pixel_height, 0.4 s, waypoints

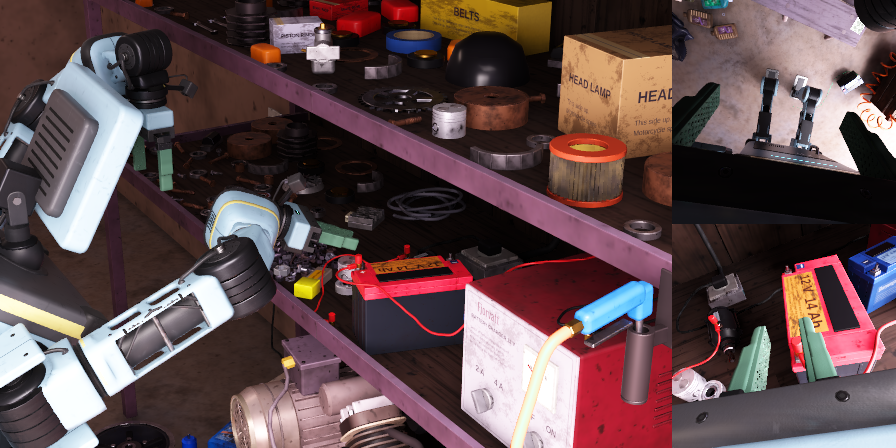R 13 789 1829, 90 36 23, 25 -1 -97, 28. L -319 648 1796, 0 100 -1, 50 0 -86, 110. Camera 977, 0 38 92, 100 1 0

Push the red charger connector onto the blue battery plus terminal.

R349240185500500500500 L152172328
